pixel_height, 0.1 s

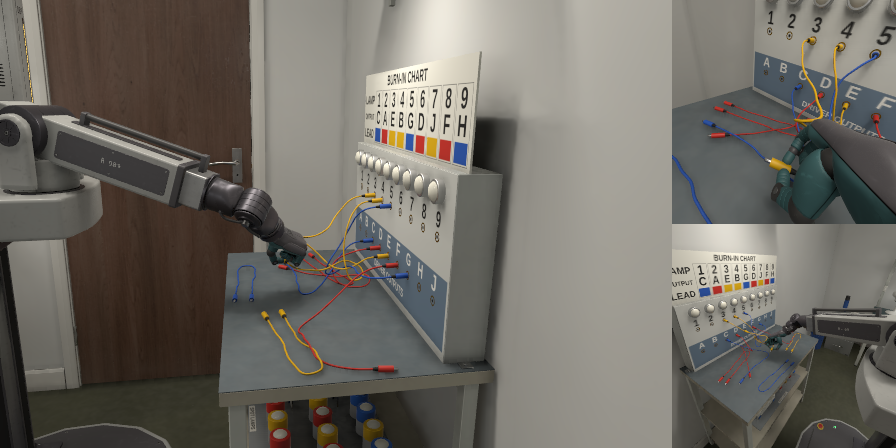R -121 394 1194, -20 90 40, 90 0 44, 0, tips 17 37 104, 19 57 103, 7 32 70, -8 29 64, -17 31 57. Base. Camera 469, 1 23 97, 100 -2 0

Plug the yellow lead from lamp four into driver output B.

R292265075502530504500t503519487i504484489m500500500r500499499l500500501 B500500500
